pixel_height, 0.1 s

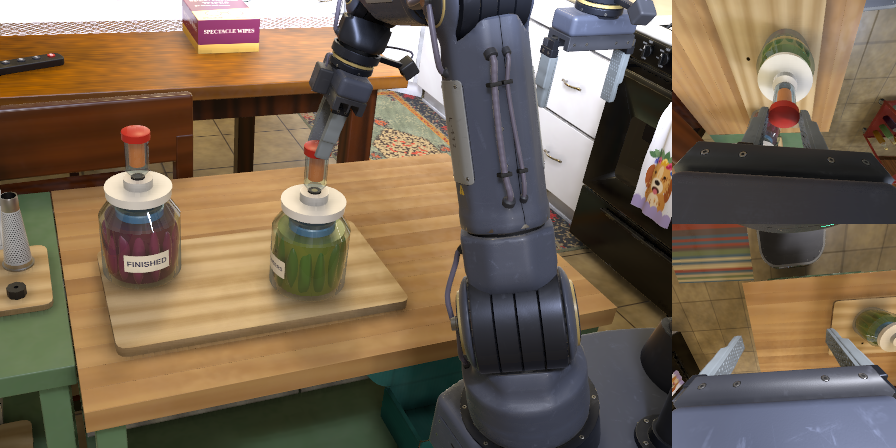R 378 368 1026, 0 100 0, -93 0 -38, 110. L 19 472 1017, -27 96 -6, 22 0 -98, 40. Base. Camera 736, 5 51 86, 100 -9 0

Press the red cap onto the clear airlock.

R575094368500500500500 L319141265500500500512 B500500500
